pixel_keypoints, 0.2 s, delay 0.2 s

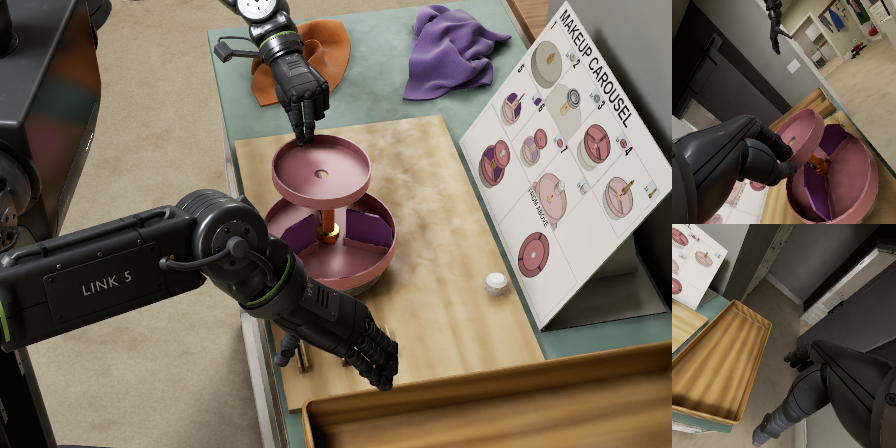R -2 131 1046, 0 71 70, 100 6 -5, 81, tips 13 -10 103, 18 89 104, 3 90 105, -11 90 102, -24 88 86. L -47 -126 1581, 18 91 38, -41 -29 87, 0, tips 13 -33 104, 20 -43 106, 7 -43 106, -8 -36 47, -18 -35 43. Base. Camera 1205, 0 -71 -70

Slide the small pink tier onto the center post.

R496575500 L456271500469389500474393500t503482493i498510496m497508496r500501501l500500500 B500500500
